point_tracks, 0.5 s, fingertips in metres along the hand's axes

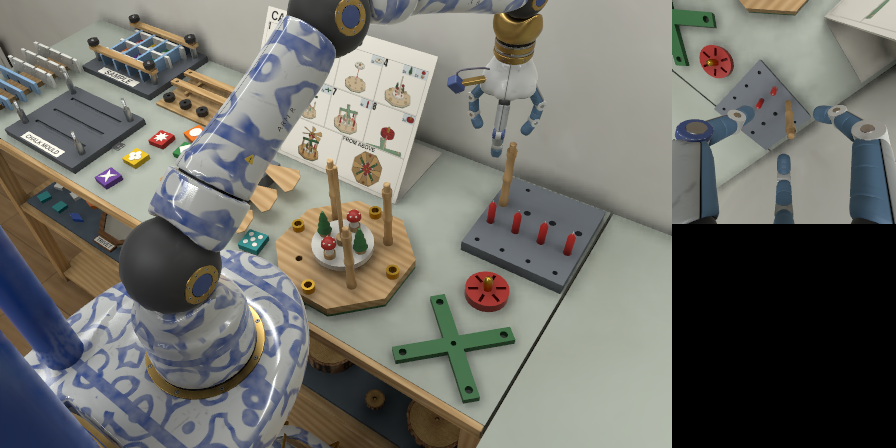R 281 -157 1035, 7 69 72, 31 -70 64, 76, tips 0 -46 147, 39 23 147, -40 23 147. Base. Camera 879, -8 -69 -72
0: (509.3, 70.3, 0.948)
1: (495.6, 148.8, 1.004)
2: (502.9, 115.1, 1.066)
3 thumb: (0.000, -0.046, 0.147)
4 index: (0.039, 0.023, 0.147)
5 middle: (-0.040, 0.023, 0.147)
base: (0.000, 0.000, 0.000)

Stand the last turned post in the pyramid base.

0: (526.0, 71.4, 0.970)
1: (509.6, 147.7, 1.028)
2: (519.8, 114.7, 1.087)
3 thumb: (0.000, -0.046, 0.146)
4 index: (0.040, 0.023, 0.147)
